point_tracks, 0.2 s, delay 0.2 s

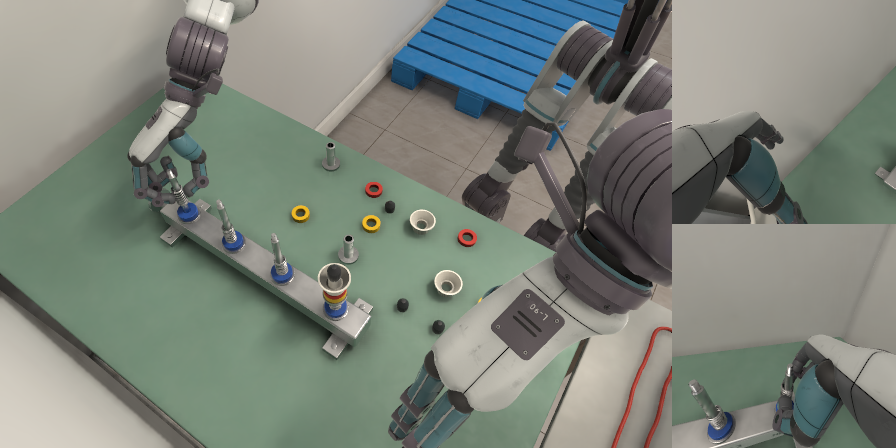R -273 -43 860, 22 84 50, -90 36 -22, 6, tips 24 39 133, 27 74 135, 9 56 78. L 119 150 465, 2 55 83, 77 -54 35, 119, tips 21 13 152, 30 -130 154, 6 -130 154. Base. Camera 794, -2 -55 -83
0: (151.8, 134.7, 0.800)
1: (186.6, 195.6, 0.863)
2: (172.1, 200.9, 0.857)
3: (0.024, 0.039, 0.133)
4: (0.027, 0.074, 0.135)
5: (0.009, 0.056, 0.078)
10: (491.9, 335.4, 0.365)
11: (507.5, 335.7, 0.489)
12: (407.8, 432.0, 0.441)
13: (0.021, 0.013, 0.152)
14: (0.030, -0.130, 0.154)
15: (0.006, -0.130, 0.154)
base: (0.000, 0.000, 0.000)

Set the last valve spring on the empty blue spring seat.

0: (156.9, 145.5, 0.822)
1: (188.6, 204.9, 0.884)
2: (177.7, 208.8, 0.880)
3: (0.024, 0.040, 0.133)
4: (0.027, 0.072, 0.134)
10: (492.5, 335.4, 0.365)
11: (507.9, 335.7, 0.489)
12: (408.1, 431.9, 0.441)
